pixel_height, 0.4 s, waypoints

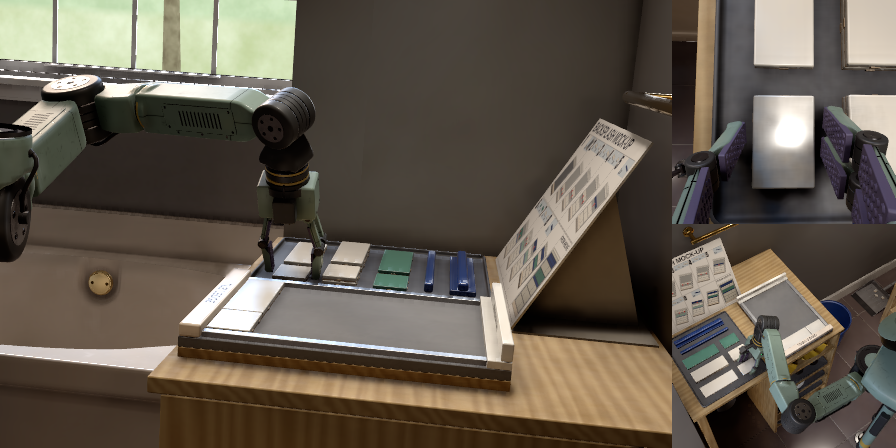R -44 332 1389, 9 92 38, 99 -4 -12, 61. Base. Camera 360, 1 19 98, 100 -7 0

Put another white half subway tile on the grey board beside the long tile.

R292260028500500500482
